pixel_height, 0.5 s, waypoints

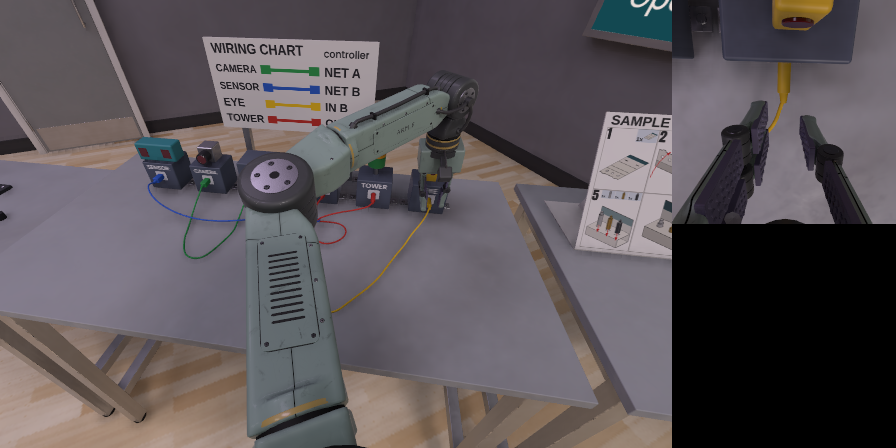R 225 420 578, 10 99 9, 99 -9 -13, 27. Base. Camera 504, 0 65 76, 100 0 0

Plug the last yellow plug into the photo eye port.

R441200140523500495542 B500500500
